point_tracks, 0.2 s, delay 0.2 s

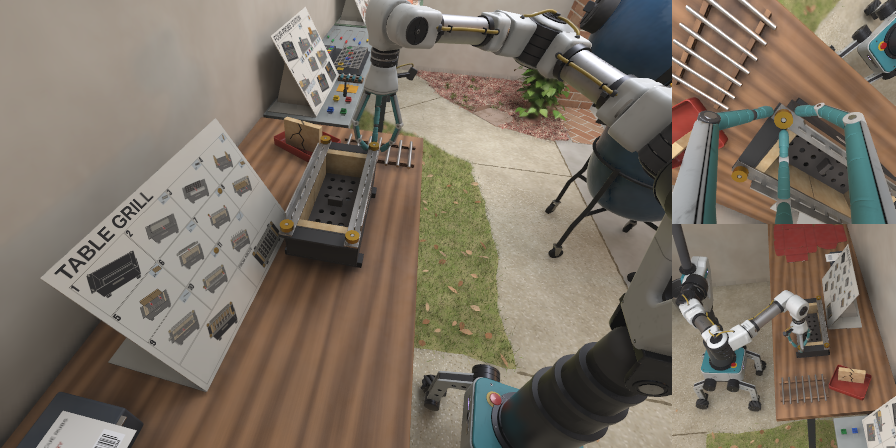R 101 -210 884, -2 72 70, -11 69 -71, 36, tips 0 -24 199, 21 12 200, -21 12 200. Base. Camera 1462, 3 -71 -70
0: (378.5, 98.7, 0.800)
1: (373.7, 137.7, 0.904)
2: (373.2, 148.8, 0.864)
3: (0.000, -0.024, 0.199)
4: (0.021, 0.012, 0.200)
5: (-0.021, 0.012, 0.200)
base: (0.000, 0.000, 0.000)

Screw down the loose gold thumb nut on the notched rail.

0: (378.2, 99.3, 0.802)
1: (373.4, 139.0, 0.902)
2: (372.9, 148.5, 0.868)
3: (0.000, -0.020, 0.199)
4: (0.017, 0.009, 0.200)
5: (-0.017, 0.010, 0.200)
